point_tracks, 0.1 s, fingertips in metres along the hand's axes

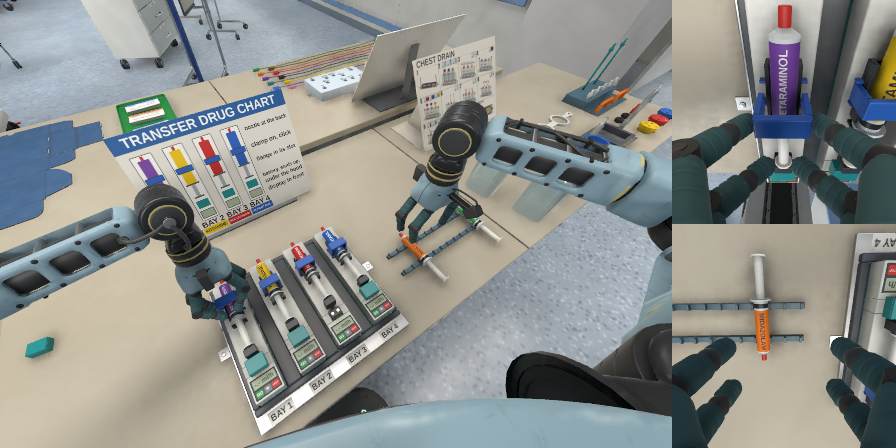R 185 -2 563, 0 62 79, -84 43 -34, 70, tips 19 -43 131, 19 43 131, -19 43 131, -19 -43 131. L -209 155 506, 17 78 60, 84 -43 33, 37, tips 19 26 131, 19 -28 132, -19 -15 129, -19 14 129. Base. Camera 612, 0 -61 -79
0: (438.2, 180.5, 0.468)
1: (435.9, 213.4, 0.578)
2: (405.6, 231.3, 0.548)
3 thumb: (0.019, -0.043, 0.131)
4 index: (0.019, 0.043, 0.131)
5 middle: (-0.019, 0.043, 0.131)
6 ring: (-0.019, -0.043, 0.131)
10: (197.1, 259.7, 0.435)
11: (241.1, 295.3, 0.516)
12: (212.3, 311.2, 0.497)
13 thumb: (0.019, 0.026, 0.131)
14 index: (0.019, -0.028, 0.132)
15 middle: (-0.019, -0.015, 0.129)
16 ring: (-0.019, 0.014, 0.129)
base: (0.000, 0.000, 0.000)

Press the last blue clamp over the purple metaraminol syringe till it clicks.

0: (438.2, 180.5, 0.468)
1: (436.0, 213.3, 0.578)
2: (405.5, 231.4, 0.548)
6 ring: (-0.019, -0.043, 0.132)
10: (199.3, 262.1, 0.441)
11: (238.8, 299.0, 0.520)
12: (217.9, 310.5, 0.506)
13 thumb: (0.019, 0.018, 0.129)
14 index: (0.019, -0.014, 0.128)
15 middle: (-0.019, -0.015, 0.128)
base: (0.000, 0.000, -0.001)
